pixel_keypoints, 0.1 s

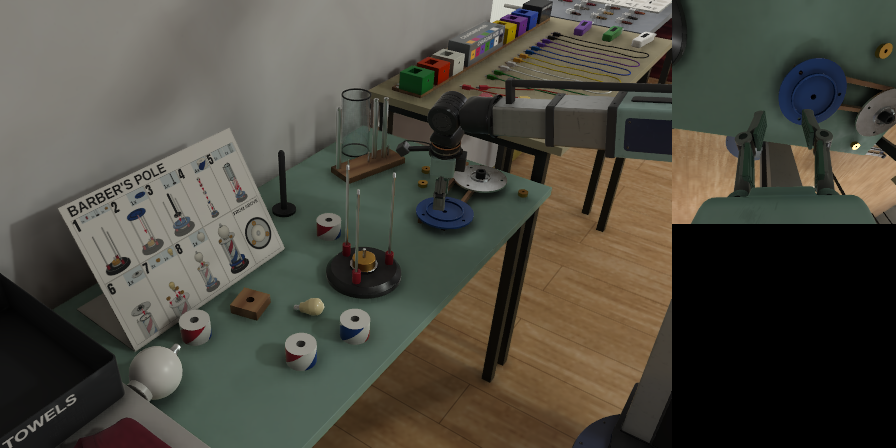R 240 -63 1490, 4 72 69, 25 -68 69, 46. Base. Camera 893, 0 -83 -56

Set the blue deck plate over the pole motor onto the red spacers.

R611403507605478507609450506 B500500500
